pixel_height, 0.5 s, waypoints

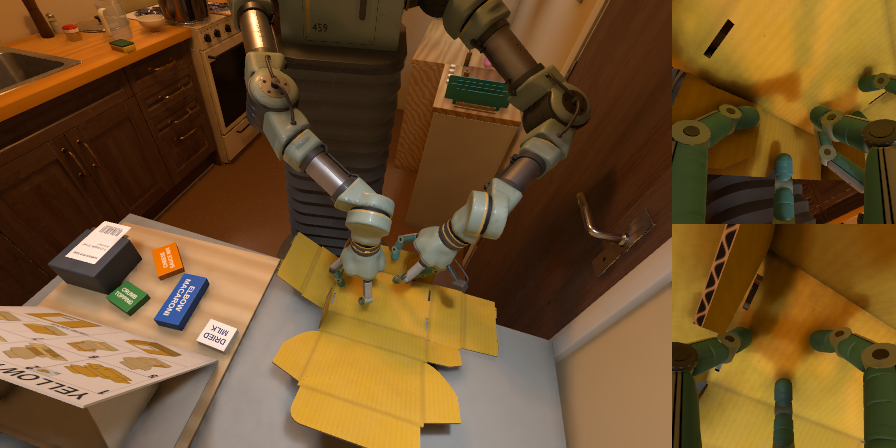R 70 632 408, -1 100 0, 96 1 -29, 56, tips 0 -40 146, 30 16 145, -30 16 145. L 174 601 438, -44 89 13, -49 -12 -86, 52, tips 0 34 147, 29 -17 146, -29 -17 147. Base. Camera 649, 2 72 70, 100 -3 0

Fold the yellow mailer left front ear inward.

R357288006500500499505t500501500i503503502m496503502 L418267101499491483508t500503500i506495501m497498500 B500500500
